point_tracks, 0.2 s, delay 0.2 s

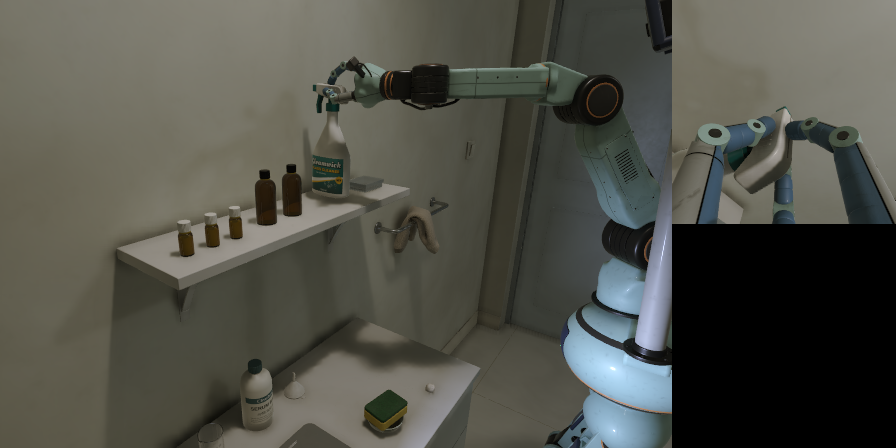R -9 -325 1004, -79 -17 58, 52 -70 49, 17, tips 0 -19 145, 9 5 142, -18 10 145. Camera 809, 1 -95 -33
0: (374.0, 84.9, 0.934)
1: (327.1, 90.1, 0.995)
2: (335.1, 81.8, 1.013)
3: (0.000, -0.019, 0.145)
4: (0.009, 0.005, 0.142)
5: (-0.018, 0.010, 0.145)

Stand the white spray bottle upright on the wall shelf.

0: (374.4, 83.1, 0.932)
1: (329.3, 89.1, 0.998)
2: (333.8, 84.3, 1.009)
3: (-0.002, 0.004, 0.131)
4: (0.002, 0.001, 0.138)
5: (0.009, -0.011, 0.123)
